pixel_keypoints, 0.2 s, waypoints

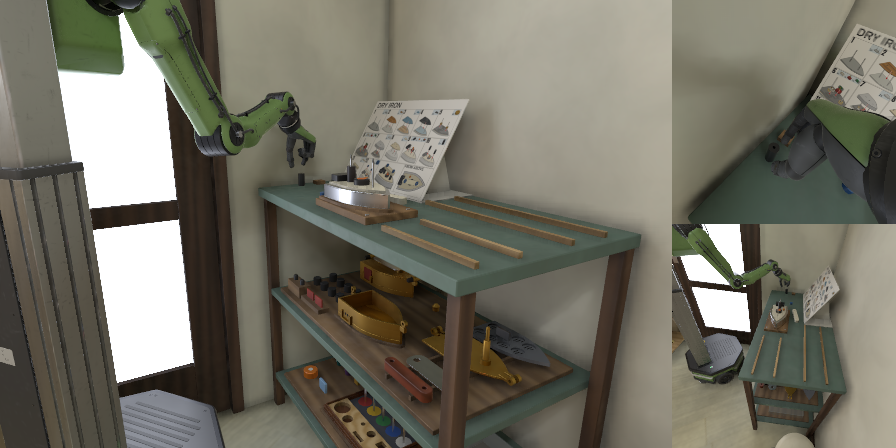R -121 -195 1397, -15 87 47, 72 -24 66, 18, tips 15 24 124, 15 70 125, 6 43 74, -10 40 66. Base. Camera 1050, -1 -97 -26

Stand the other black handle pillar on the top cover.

R467357513t500500500i500500500m500500499r500501499
